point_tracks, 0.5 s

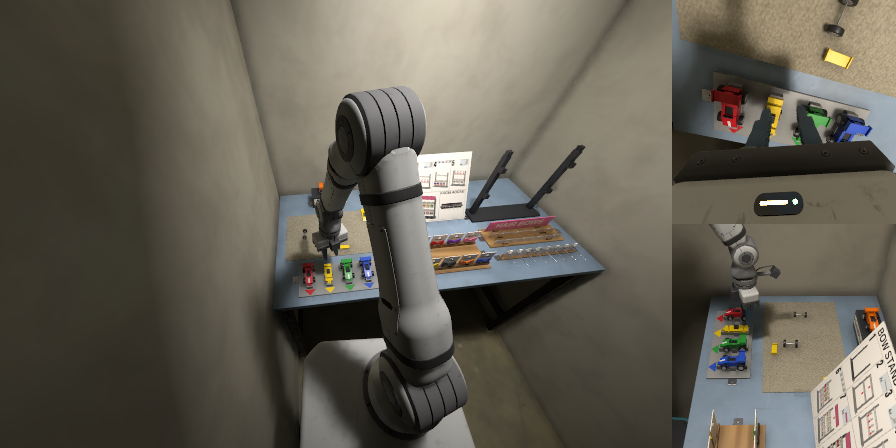R -20 109 814, 0 68 73, 89 -33 31, 32. Base. Head -3 48. Camera 1563, 0 -67 -74
0: (329.0, 231.3, 0.726)
1: (323.0, 255.6, 0.806)
2: (336.0, 250.3, 0.822)
base: (0.000, 0.000, 0.000)
head: (-0.052, 0.831)

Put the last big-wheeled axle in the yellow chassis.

0: (335.6, 212.2, 0.809)
1: (333.7, 240.6, 0.873)
2: (337.3, 227.3, 0.921)
